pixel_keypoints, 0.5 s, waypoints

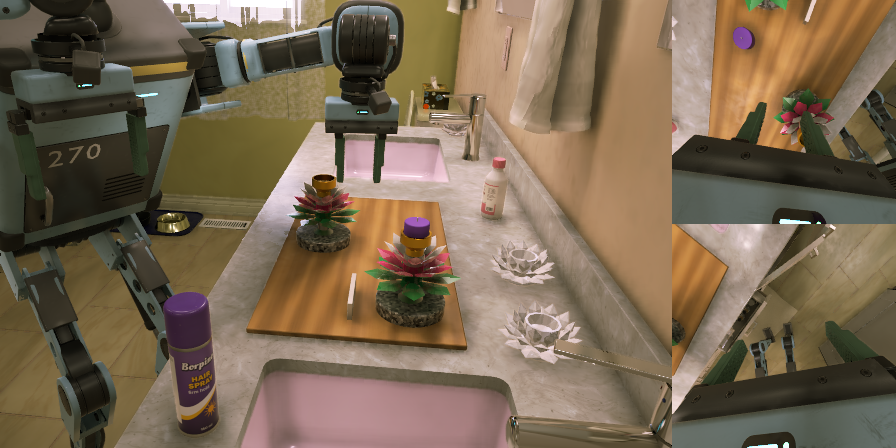R -285 -57 618, -2 91 41, -68 28 -67, 110. L 37 -81 863, -2 91 41, -100 -1 -3, 48. Base. Camera 426, 2 -91 -41

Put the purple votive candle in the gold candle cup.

R239270501308410501198447501 L583375449555487452598487452 B500500500
